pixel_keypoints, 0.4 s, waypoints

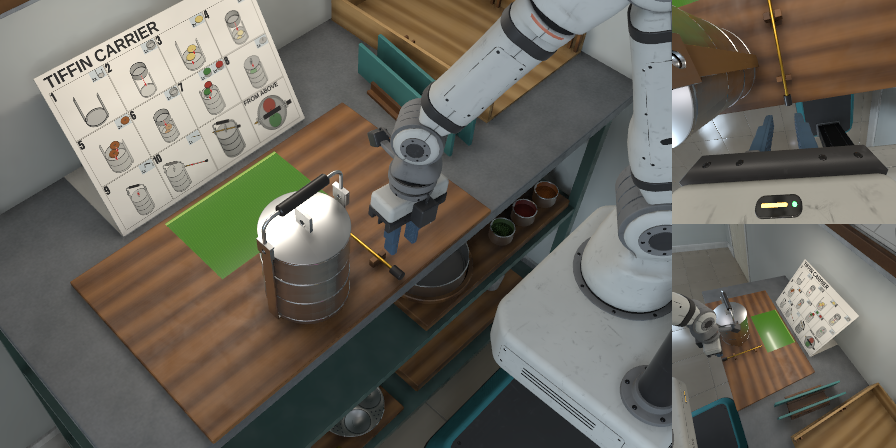R 100 24 1233, -6 65 75, 79 -43 43, 30. Base. Camera 1105, 0 -62 -79

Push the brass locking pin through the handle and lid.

R570499561550583556572559557 B500500500
